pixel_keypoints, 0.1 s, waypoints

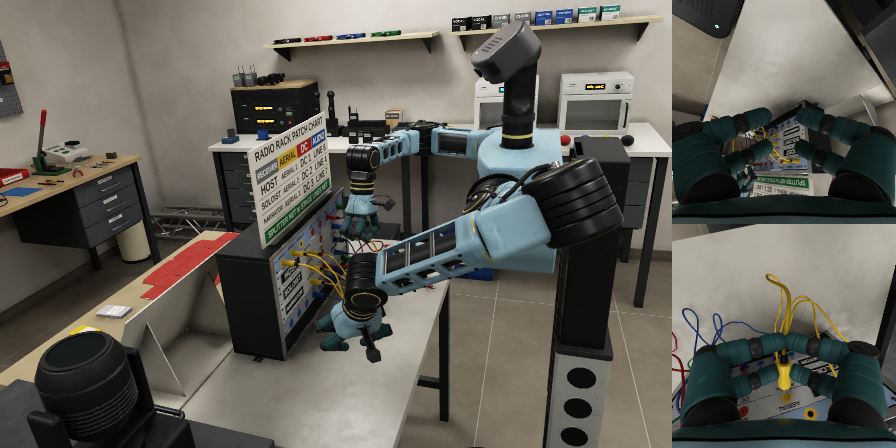R 64 53 1297, -1 98 22, -53 18 -83, 0, tips 19 -5 107, 19 7 108, -19 12 108, -19 -12 108. L 27 215 944, -9 58 81, -95 18 -24, 21, tips 19 18 109, 19 -19 109, -19 -19 109, -19 19 109. Base. Camera 1607, -8 -92 -38

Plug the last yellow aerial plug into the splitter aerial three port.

R494471513496537514492540508t500506495i500489491m500489492r500511491 L521627499504673500522666499t500500500i500500500m500501500r500500500 B500499500
